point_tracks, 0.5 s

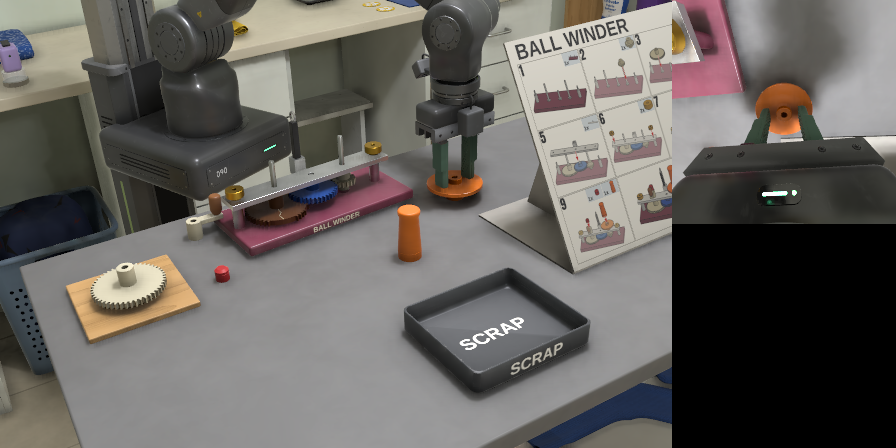R 179 -75 1151, 7 87 48, 85 -31 44, 40. Camera 543, -7 -87 -48
0: (454.3, 97.6, 1.093)
1: (438.3, 178.8, 1.138)
2: (469.0, 167.8, 1.163)

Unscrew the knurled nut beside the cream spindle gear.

0: (451.0, 85.6, 1.085)
1: (433.5, 167.6, 1.131)
2: (467.3, 157.3, 1.155)
